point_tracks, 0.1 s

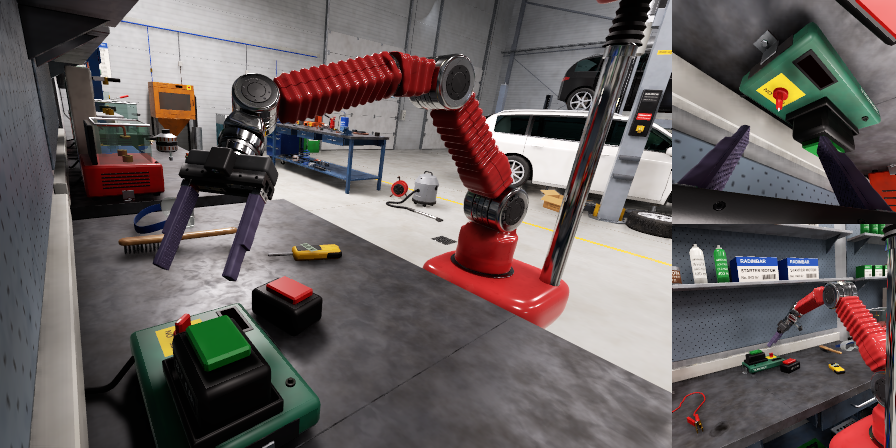R -183 54 448, -19 90 -39, 98 13 -18, 88. Camera 358, 7 -94 -32
0: (225.1, 185.8, 0.495)
1: (160.1, 257.6, 0.458)
2: (233.9, 269.8, 0.438)

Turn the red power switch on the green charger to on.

0: (211.1, 212.2, 0.499)
1: (160.5, 289.6, 0.455)
2: (212.1, 296.2, 0.448)
